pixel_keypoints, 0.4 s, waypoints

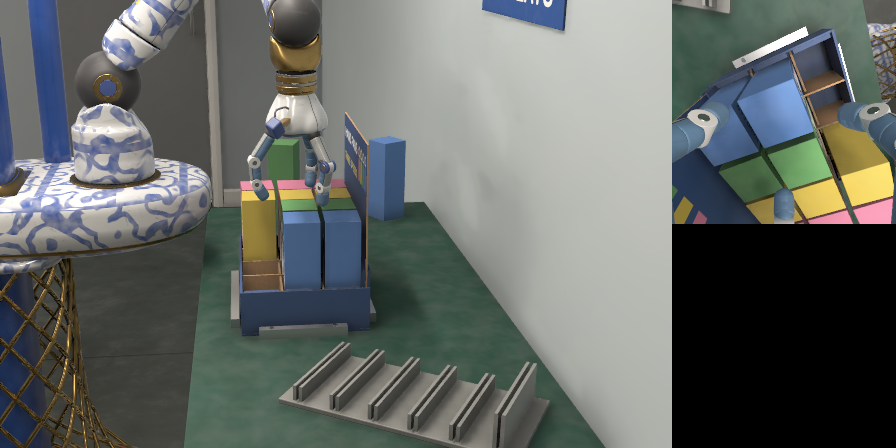R -57 -53 1306, 0 94 34, -68 -25 69, 92, tips 0 -53 147, 46 26 146, -48 28 147. Base. Camera 569, 0 -95 -31

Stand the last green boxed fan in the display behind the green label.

R457300548493417564425407530t500499500i501501500m500500500 B500500500
